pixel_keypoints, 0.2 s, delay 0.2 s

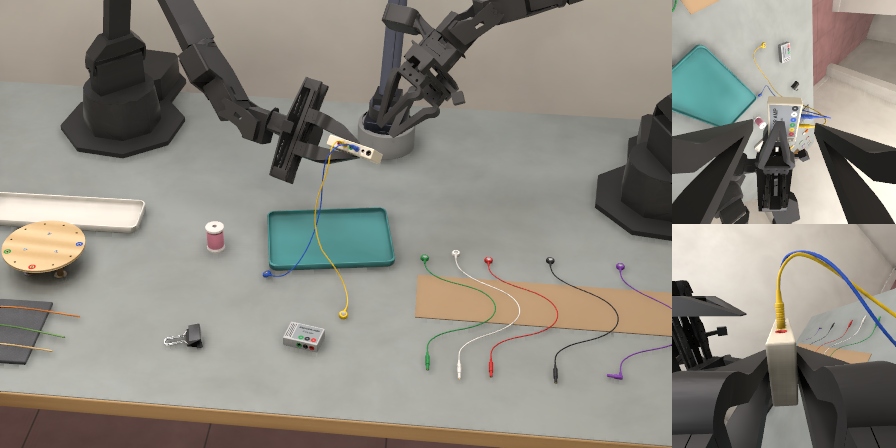R 26 -104 1484, 87 33 -36, -35 94 1, 14. L 73 -140 1465, -66 74 11, -33 -16 -93, 56. Camera 1005, 1 -80 -60

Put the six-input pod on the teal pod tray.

R445350500520376500514400500 L595286498530378502546393499
